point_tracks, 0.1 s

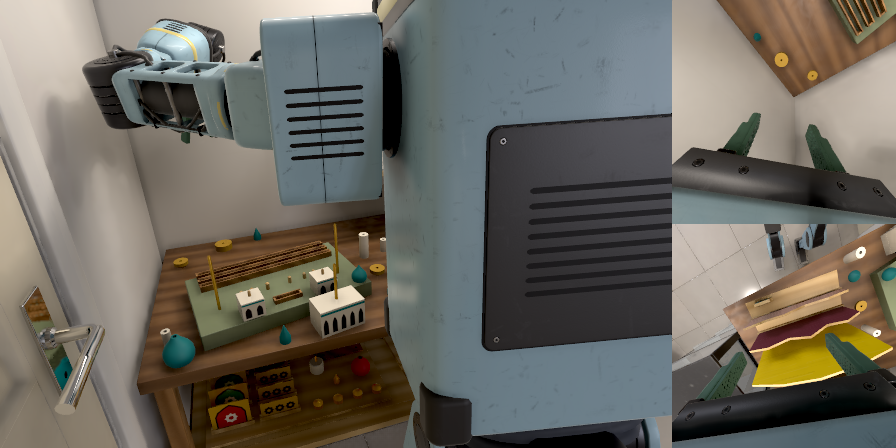R 345 -141 835, 5 91 41, -100 8 -5, 110. L -329 -215 969, -24 80 56, -54 37 -76, 64. Base. Camera 513, -5 -91 -41
0: (509.5, 93.9, 0.785)
1: (532.9, 152.2, 0.838)
2: (471.4, 156.7, 0.832)
10: (200.1, 83.8, 0.903)
11: (183.0, 136.8, 0.938)
12: (211.1, 129.9, 1.001)
base: (0.000, 0.000, 0.000)

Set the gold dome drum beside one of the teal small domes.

0: (509.6, 93.9, 0.785)
1: (533.0, 152.2, 0.838)
2: (471.5, 156.7, 0.832)
10: (205.3, 107.7, 0.931)
11: (188.6, 158.4, 0.966)
12: (215.5, 150.3, 1.029)
